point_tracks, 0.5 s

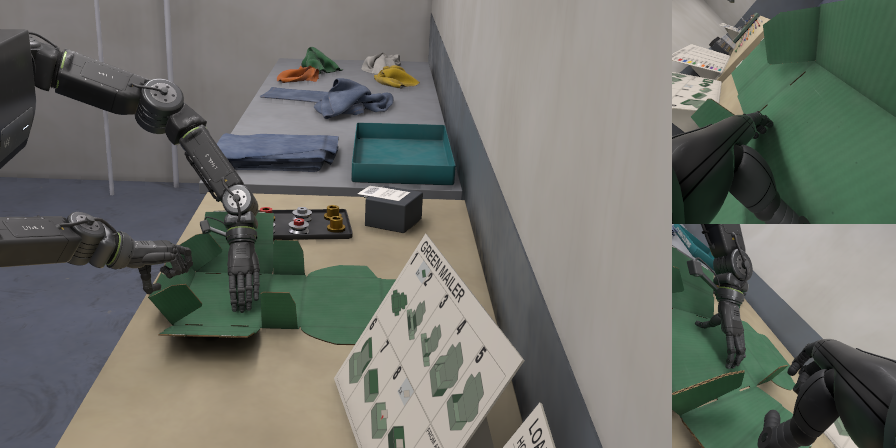R -294 105 1576, 36 78 51, 80 -54 25, 30, tips 15 10 91, 13 68 91, 5 37 62, -8 34 56, -17 33 50. L -204 156 1802, 0 94 34, -11 -33 94, 81, tips 13 32 88, 18 -110 89, 3 -112 90, -10 -111 87, -26 -104 71. Base. Camera 787, 2 -93 -36
0: (141.6, 229.6, 1.514)
1: (161.6, 288.3, 1.569)
2: (184.8, 273.1, 1.582)
3: (0.015, 0.010, 0.091)
4: (0.013, 0.068, 0.091)
5: (0.005, 0.037, 0.062)
6: (-0.008, 0.034, 0.056)
7: (-0.017, 0.033, 0.050)
10: (234.4, 244.2, 1.761)
11: (236.7, 288.3, 1.849)
12: (236.6, 308.5, 1.754)
13: (0.013, 0.032, 0.088)
14: (0.018, -0.110, 0.089)
15: (0.003, -0.112, 0.090)
16: (-0.010, -0.111, 0.087)
17: (-0.026, -0.104, 0.071)
base: (0.000, 0.000, 0.000)

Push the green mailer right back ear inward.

0: (174.0, 213.6, 1.543)
1: (185.4, 274.8, 1.592)
2: (206.2, 260.4, 1.617)
3: (0.014, 0.010, 0.091)
5: (0.006, 0.037, 0.062)
10: (232.6, 251.3, 1.767)
11: (234.9, 293.9, 1.856)
12: (233.4, 315.3, 1.762)
13: (0.010, 0.020, 0.097)
15: (0.011, -0.086, 0.100)
17: (-0.026, -0.105, 0.070)
